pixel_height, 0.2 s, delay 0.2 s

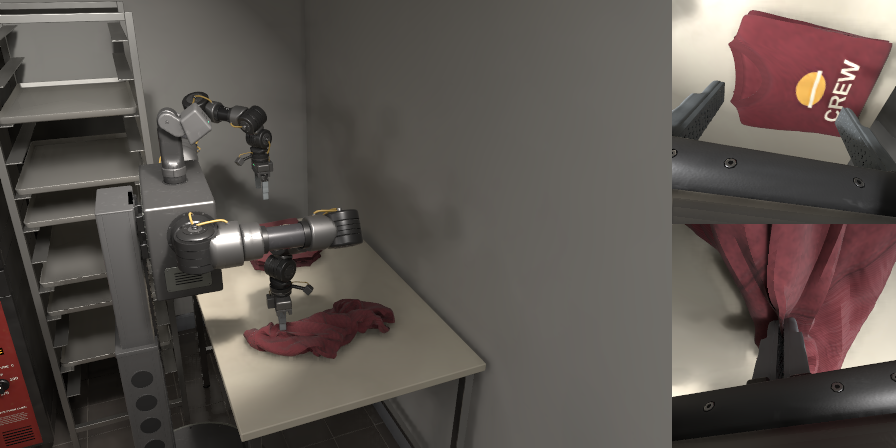R -162 1022 1418, 0 100 0, 24 0 -97, 3. L -278 778 1944, 0 100 0, -35 0 94, 110. Base. Camera 1079, 0 43 90, 100 -1 0

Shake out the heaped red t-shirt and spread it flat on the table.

R283317097500520500497 L261190301 B500500500
